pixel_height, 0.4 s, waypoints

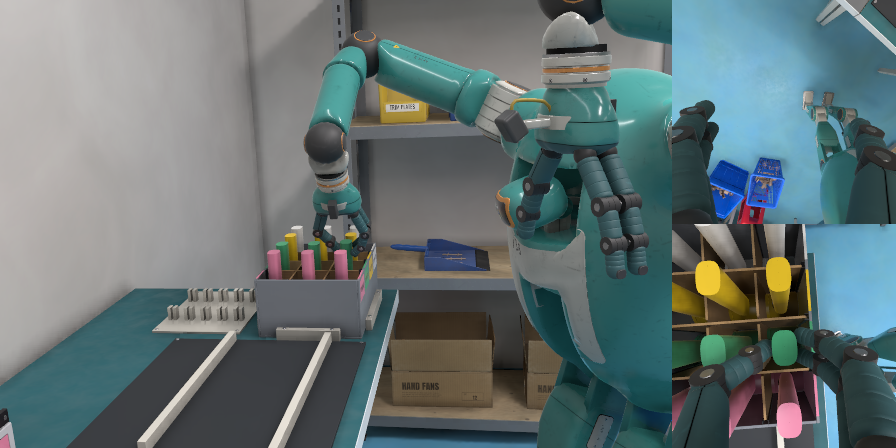R 0 350 1316, 11 90 41, 98 -3 -20, 18, tips 0 -18 145, 12 17 146, -12 17 147. L 217 181 655, 0 100 0, -34 0 94, 126, tips 0 75 145, 12 -74 147, -12 -74 147. Base. Camera 497, -1 23 97, 100 5 0

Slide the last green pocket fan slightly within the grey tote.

R345245147499500500485t500504499i500496499m500498499 L571240316 B500500500
